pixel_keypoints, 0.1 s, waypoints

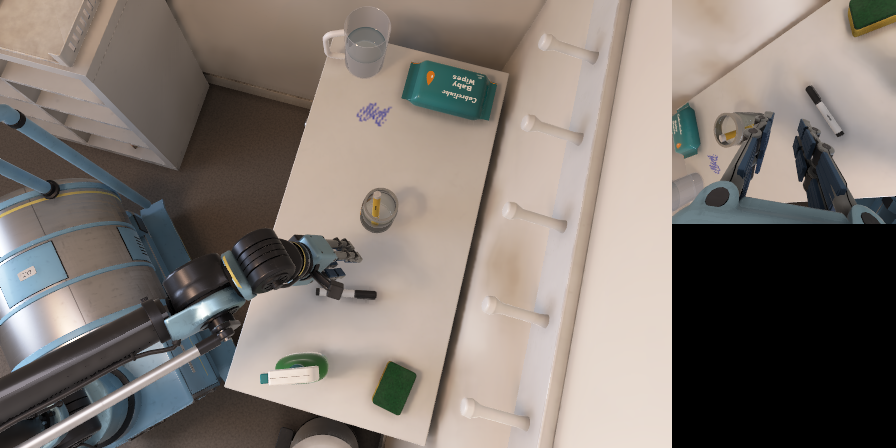R 10 71 987, 48 6 87, -68 66 33, 37. Camera 1934, 0 -21 -98

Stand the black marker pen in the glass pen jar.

R452562532499549521488586512
